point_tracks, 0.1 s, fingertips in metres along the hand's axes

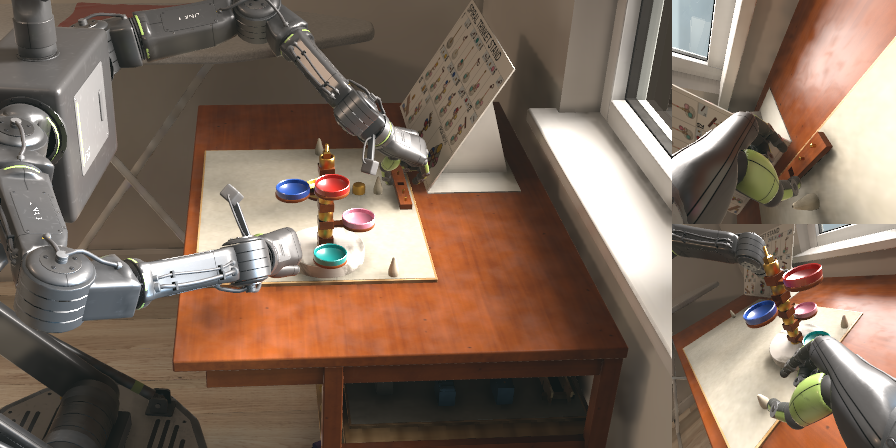R -129 43 1712, -43 15 89, 86 -24 45, 19, tips 15 23 124, 15 71 125, 7 43 74, -10 40 66, -21 39 60. L 132 -87 2017, -5 53 85, -100 2 -7, 22, tips 15 -21 124, 15 -73 125, 6 -44 74, -10 -40 66, -21 -39 59. Base. Camera 982, 2 -86 -50
0: (285.2, 239.2, 1.605)
1: (247.2, 251.9, 1.704)
2: (268.0, 246.0, 1.721)
3 thumb: (0.015, 0.023, 0.124)
4 index: (0.015, 0.071, 0.125)
5 middle: (0.007, 0.043, 0.074)
6 ring: (-0.010, 0.040, 0.066)
7 little: (-0.021, 0.039, 0.060)
10: (409.0, 142.4, 1.915)
11: (391.7, 178.9, 2.016)
12: (412.8, 178.4, 2.019)
13 thumb: (0.015, -0.021, 0.124)
14 index: (0.015, -0.073, 0.125)
15 middle: (0.006, -0.044, 0.074)
16 ring: (-0.010, -0.040, 0.066)
17 little: (-0.021, -0.039, 0.059)
base: (0.000, 0.000, 0.000)

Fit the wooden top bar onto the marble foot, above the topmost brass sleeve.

0: (285.3, 239.3, 1.605)
1: (247.3, 251.9, 1.704)
2: (268.1, 246.0, 1.721)
3 thumb: (0.016, 0.023, 0.124)
10: (409.6, 142.9, 1.914)
11: (391.9, 179.3, 2.014)
12: (413.1, 178.9, 2.018)
13 thumb: (0.015, -0.020, 0.124)
15 middle: (0.006, -0.043, 0.074)
17 little: (-0.021, -0.039, 0.060)
